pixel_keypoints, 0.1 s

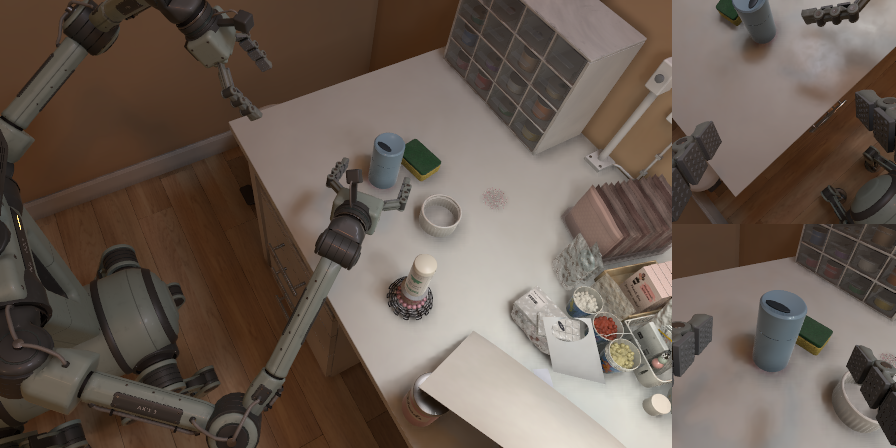R 80 -105 981, 31 -60 74, 94 32 -14, 116. L -136 -244 906, 50 48 72, -7 85 -52, 116. Camera 942, 5 -52 -86

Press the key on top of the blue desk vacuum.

done
